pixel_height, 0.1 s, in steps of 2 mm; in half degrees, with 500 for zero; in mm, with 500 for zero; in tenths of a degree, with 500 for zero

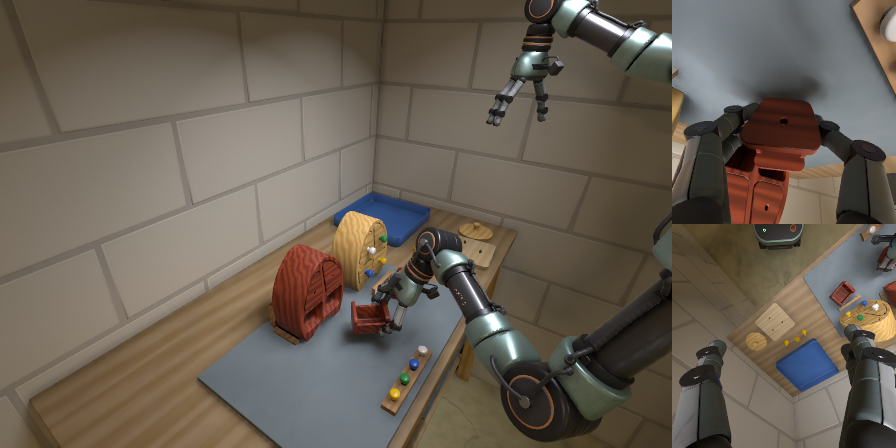R 454 170 888, 0 100 0, -95 0 -32, 126, tips 0 -75 146, 12 74 147, -12 74 147. L 114 587 623, -43 90 5, 6 8 -99, 52, tips 0 35 145, 12 -33 146, -12 -36 147. Base. Camera 1520, 1 47 88, 100 -1 0

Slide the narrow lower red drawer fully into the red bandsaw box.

R518116675500500500500 L373322466501518500485t500473492i500521495m500522495 B500500500
